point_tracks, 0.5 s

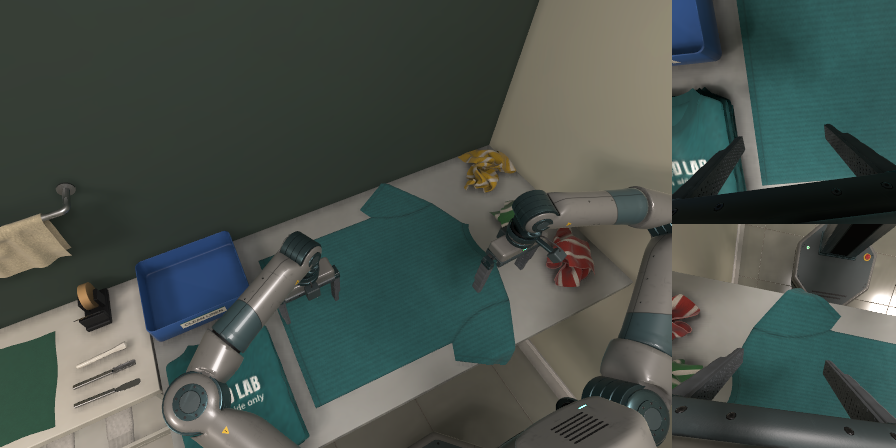R 419 131 1036, 4 61 79, -89 39 -25, 128. L -64 216 1056, 4 61 79, 89 -39 25, 128. Base. Camera 1119, -4 -61 -79
0: (512.7, 247.8, 0.941)
1: (520.4, 262.1, 1.055)
2: (475.1, 286.2, 1.017)
10: (306.1, 283.1, 0.961)
11: (335.5, 293.4, 1.075)
12: (284.4, 318.1, 1.038)
base: (0.000, 0.000, 0.000)

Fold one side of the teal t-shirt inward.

0: (513.2, 247.2, 0.943)
1: (520.7, 261.7, 1.057)
2: (475.5, 285.6, 1.019)
10: (307.0, 282.4, 0.963)
11: (336.3, 292.8, 1.077)
12: (285.3, 317.5, 1.039)
base: (-0.003, 0.050, -0.047)
